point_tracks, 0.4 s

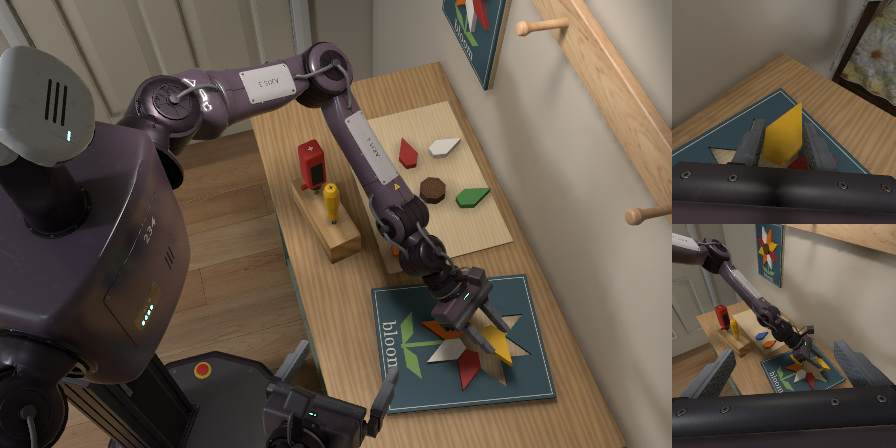R 13 176 891, 39 -53 76, 92 21 -33, 110. L 290 206 1300, 66 72 22, -62 69 -38, 41. Base. Camera 1340, -4 -52 -86
0: (304.6, 435.9, 0.800)
1: (298.1, 349.8, 0.912)
2: (394.5, 378.5, 0.869)
10: (452.7, 290.2, 1.273)
11: (484.8, 348.5, 1.288)
12: (502.5, 323.6, 1.312)
base: (0.000, 0.000, 0.000)

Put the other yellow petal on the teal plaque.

0: (304.4, 436.0, 0.800)
1: (297.9, 349.8, 0.912)
2: (394.2, 378.4, 0.869)
10: (454.0, 308.6, 1.309)
11: (485.1, 364.2, 1.325)
12: (500.4, 344.2, 1.344)
